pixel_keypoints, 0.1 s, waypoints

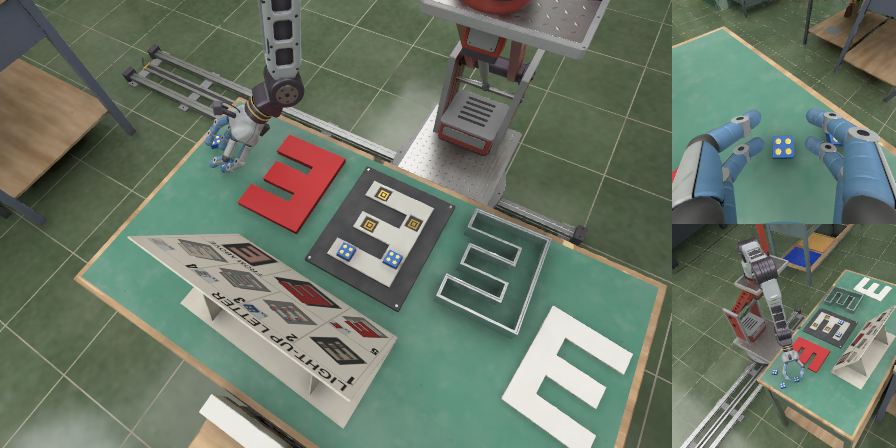R -283 -169 948, -69 50 52, -28 -85 45, 49, tips 18 -33 147, 18 33 147, -18 33 147, -18 -33 147. Base. Camera 801, -7 -45 -89

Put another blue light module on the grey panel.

R413356517386414520383391511t500511500i500489500m500489500r500512500
